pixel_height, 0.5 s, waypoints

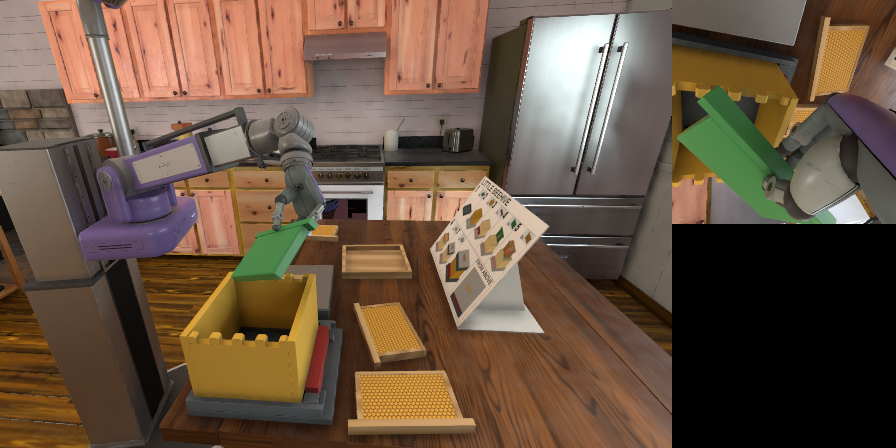R -104 240 577, -32 35 -88, 55 83 13, 13, tips 16 33 122, 21 61 123, 4 61 122, -13 59 120, -28 59 108. Base. Camera 494, -1 37 93, 100 3 0

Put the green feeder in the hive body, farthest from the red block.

R258221285527523461487t499521491i499488497m500496498r500496499l500501500
